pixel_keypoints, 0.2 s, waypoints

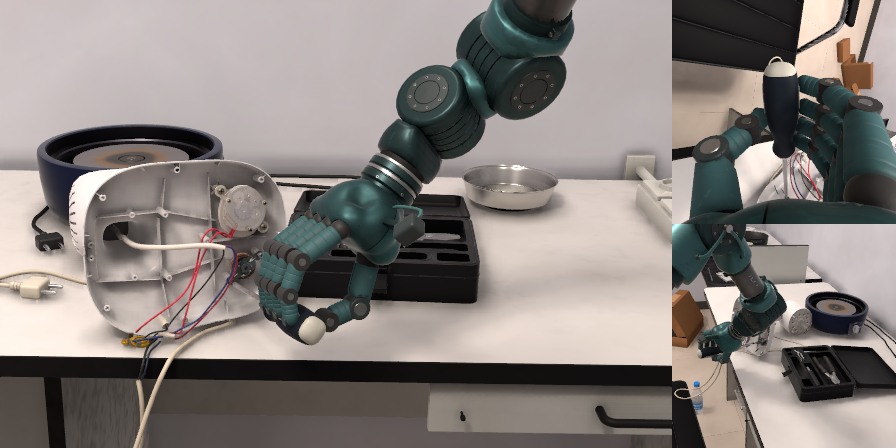R -38 86 1036, -59 80 -12, -70 -58 -41, 24, tips 0 -23 145, 35 19 146, 12 20 146, -12 18 146, -35 16 146. Camera 510, 2 -94 -33

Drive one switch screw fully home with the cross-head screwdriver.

R515467491470636497446618502t500527489i500488496m500486495r500489496l500491497
